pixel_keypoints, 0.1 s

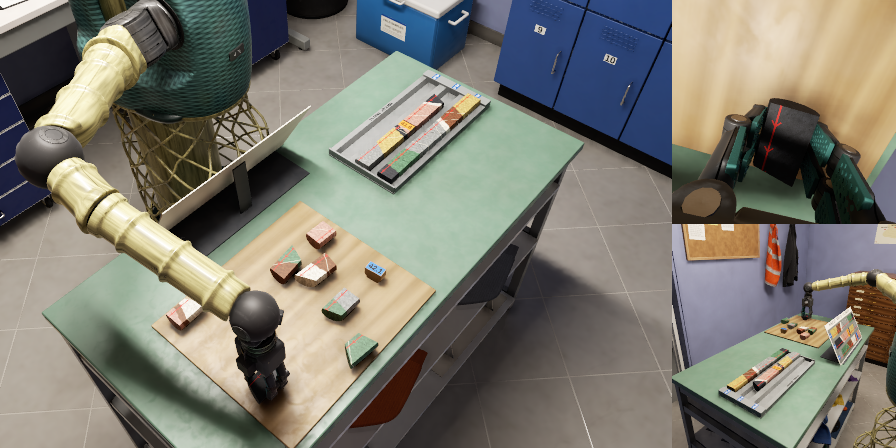R -140 305 1259, 0 64 77, 78 48 -40, 47. Base. Camera 1210, 0 -64 -77

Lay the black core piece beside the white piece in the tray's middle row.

R423672481417705482440731484 B500500500
